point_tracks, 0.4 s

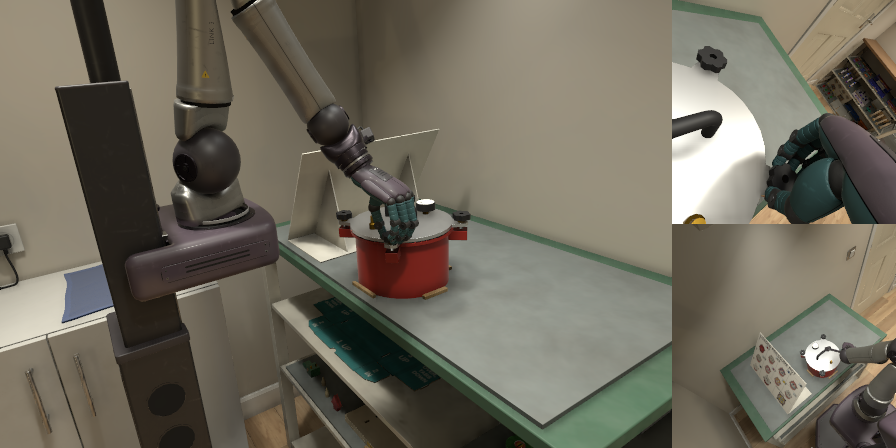R 109 18 868, 9 94 33, 86 10 -50, 20, tips 16 26 124, 22 60 125, 3 63 125, -13 59 122, -27 61 109. Base. Camera 471, -8 -94 -33
0: (389.8, 170.4, 0.828)
1: (383.2, 231.7, 0.878)
2: (403.0, 234.0, 0.858)
3: (0.016, 0.026, 0.124)
4: (0.022, 0.060, 0.125)
5: (0.003, 0.063, 0.125)
6: (-0.013, 0.059, 0.122)
7: (-0.027, 0.061, 0.109)
base: (0.000, 0.000, 0.000)

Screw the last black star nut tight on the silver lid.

0: (390.3, 170.6, 0.826)
1: (389.8, 231.5, 0.876)
2: (396.5, 235.3, 0.855)
3: (0.020, 0.069, 0.104)
4: (0.020, 0.036, 0.115)
5: (0.005, 0.045, 0.118)
6: (-0.013, 0.055, 0.122)
7: (-0.027, 0.057, 0.109)
